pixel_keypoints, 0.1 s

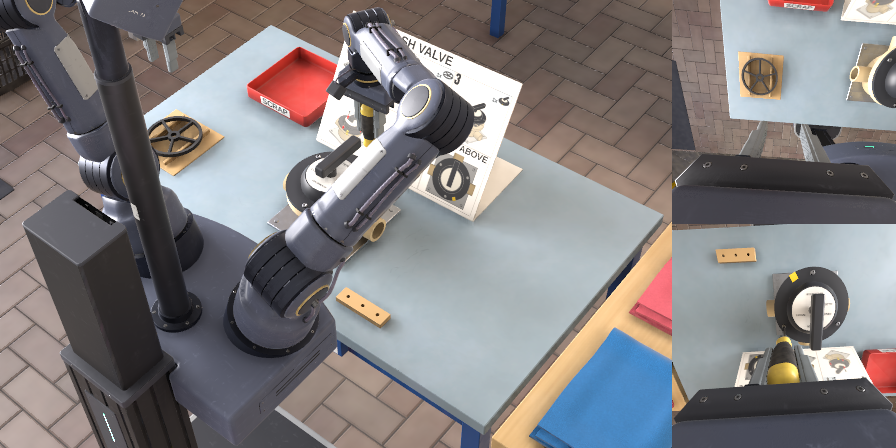R 65 -182 1924, 5 68 73, -79 -42 45, 29. L -343 -325 2019, 5 68 73, 76 45 -47, 46. Base. Camera 1540, -5 -68 -73

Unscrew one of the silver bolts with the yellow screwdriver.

R532279499536358502531349497 L316179500 B500500500
